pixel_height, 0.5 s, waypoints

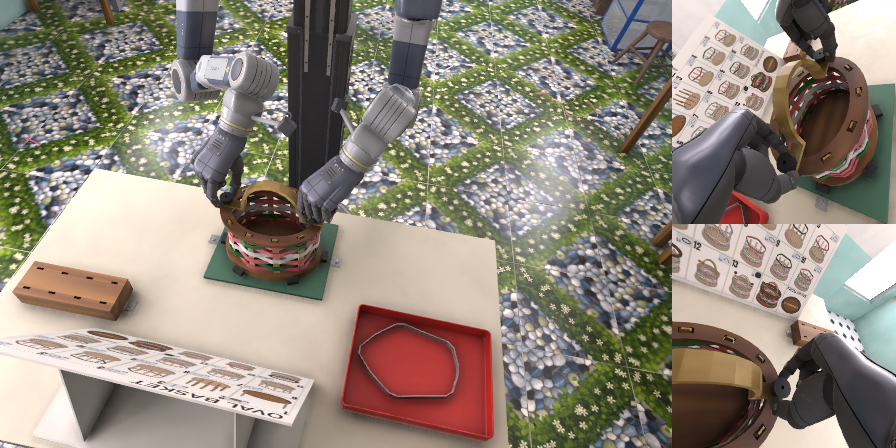R -165 663 597, 1 100 0, -61 0 -79, 10, tips 13 28 124, 15 64 125, 6 43 67, -9 40 60, -21 40 53. L 15 663 563, -1 100 1, 84 0 54, 11, tips 15 -30 124, 15 -66 125, 6 -44 63, -10 -42 56, -22 -42 51. Base. Camera 813, 6 77 63, 100 -7 0

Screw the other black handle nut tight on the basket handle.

R225196150500394501502t501499500i501501500m500500501r500500501l500500501 L317213150501394499502t501500500i500499500m500500501r500500500l500501500 B500500500
